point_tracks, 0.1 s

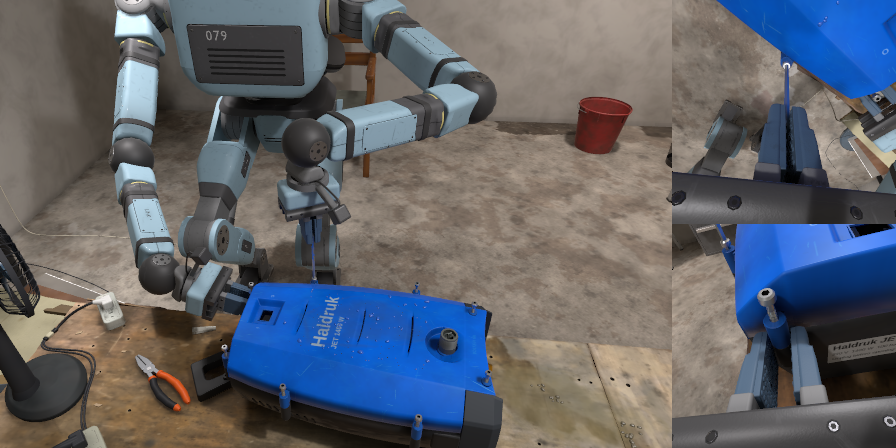R -166 148 908, 95 31 1, -18 57 -80, 15. L -45 15 858, 1 82 57, -93 21 -29, 3. Camera 742, -1 -82 -57
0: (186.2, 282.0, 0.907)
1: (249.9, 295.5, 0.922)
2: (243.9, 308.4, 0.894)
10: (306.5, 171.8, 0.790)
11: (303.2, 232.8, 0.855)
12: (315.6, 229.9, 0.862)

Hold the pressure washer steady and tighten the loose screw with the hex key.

0: (186.2, 281.9, 0.907)
1: (248.7, 298.2, 0.916)
2: (245.2, 305.6, 0.900)
10: (309.3, 172.2, 0.791)
11: (306.5, 231.3, 0.860)
12: (317.7, 231.5, 0.860)
